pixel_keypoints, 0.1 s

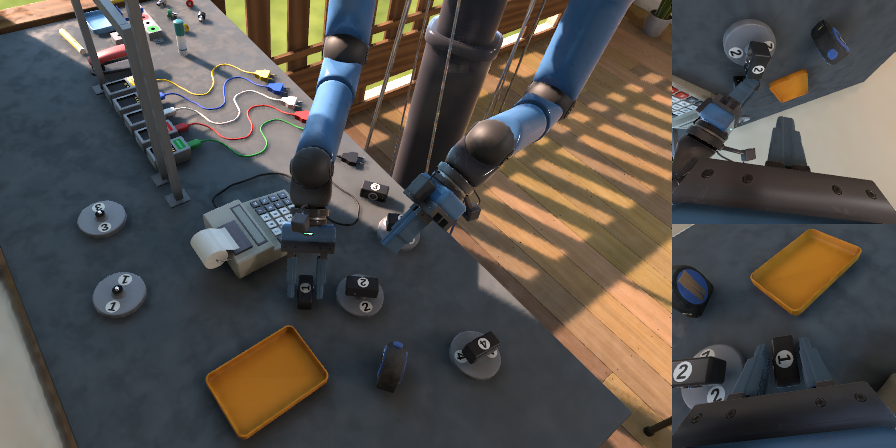R -56 122 900, -6 99 9, -100 -5 -7, 42. L 92 32 808, -69 72 11, 31 42 -86, 0. Base. Camera 1678, 9 -62 -78

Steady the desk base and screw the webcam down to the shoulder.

R472492493486590496452588494 L606449500558533497551523503 B500500500
